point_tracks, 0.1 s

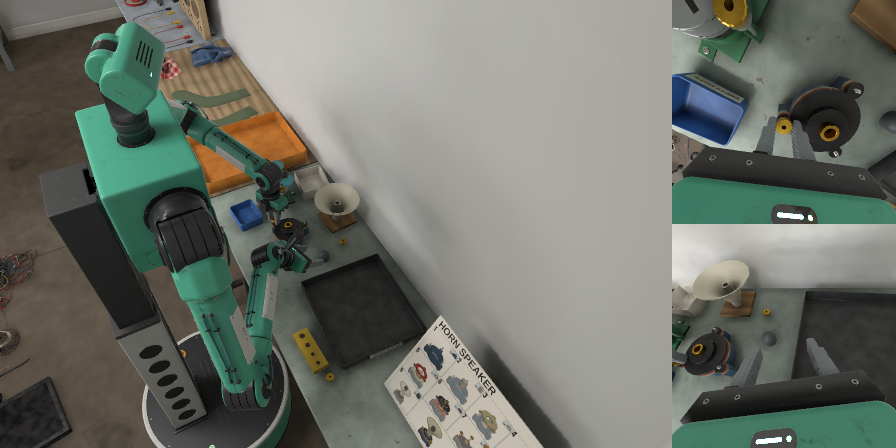R -77 100 1572, 56 3 83, 68 54 -49, 66. L -221 -18 1773, 0 67 74, 79 46 -41, 23. Base. Camera 2183, 0 -67 -75
0: (286.3, 255.5, 1.473)
1: (301.8, 247.0, 1.593)
2: (319.7, 262.5, 1.551)
10: (270.1, 194.0, 1.684)
11: (277.7, 220.7, 1.764)
12: (268.9, 215.2, 1.782)
base: (0.000, 0.000, 0.000)

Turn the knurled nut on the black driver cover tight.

0: (286.3, 255.5, 1.473)
1: (301.9, 247.0, 1.593)
2: (319.7, 262.5, 1.551)
10: (270.1, 193.9, 1.684)
11: (274.8, 219.2, 1.769)
12: (271.6, 216.0, 1.779)
